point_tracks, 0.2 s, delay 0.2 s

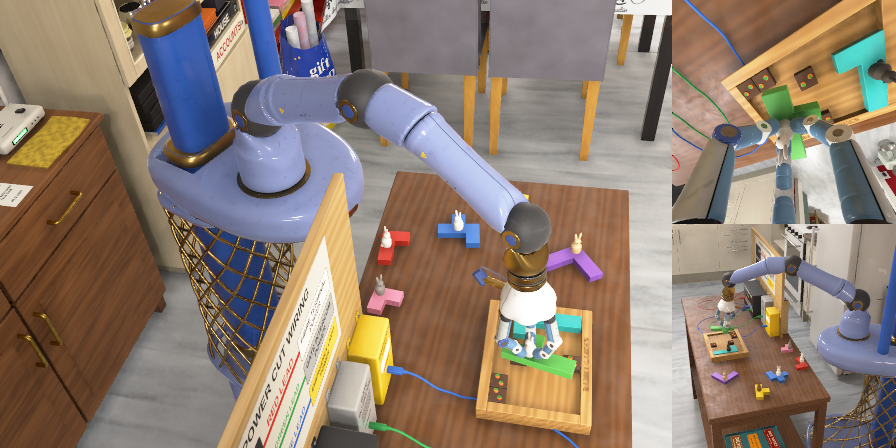R 323 206 1217, 18 80 57, 95 -30 12, 13, tips 0 -14 145, 14 8 145, -12 7 145. Base. Camera 1122, -11 -73 -68
0: (526.6, 293.3, 1.148)
1: (519.5, 350.1, 1.215)
2: (537.8, 343.7, 1.219)
3: (0.000, -0.014, 0.145)
4: (0.014, 0.008, 0.145)
5: (-0.012, 0.007, 0.145)
base: (0.000, 0.000, 0.000)

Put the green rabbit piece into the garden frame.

0: (531.6, 330.8, 1.138)
1: (524.7, 388.2, 1.202)
2: (546.4, 374.3, 1.215)
3: (0.000, 0.013, 0.127)
4: (-0.021, -0.013, 0.114)
5: (0.021, -0.011, 0.115)
